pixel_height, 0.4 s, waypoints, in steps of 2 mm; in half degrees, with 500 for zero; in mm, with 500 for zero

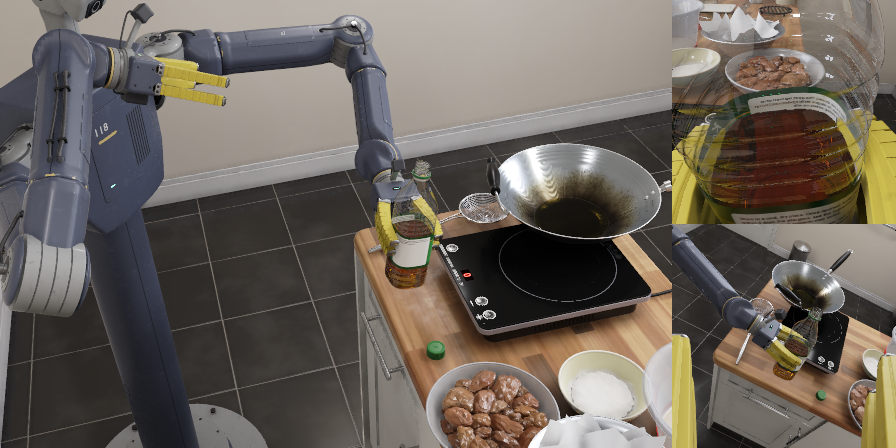R -241 654 1224, 82 42 40, 52 -21 -83, 110. L 103 1041 1248, 26 22 -94, -95 -13 -29, 72. Camera 2097, -3 62 79, 100 5 0

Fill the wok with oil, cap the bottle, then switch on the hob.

R210083721 L446237543491477521491
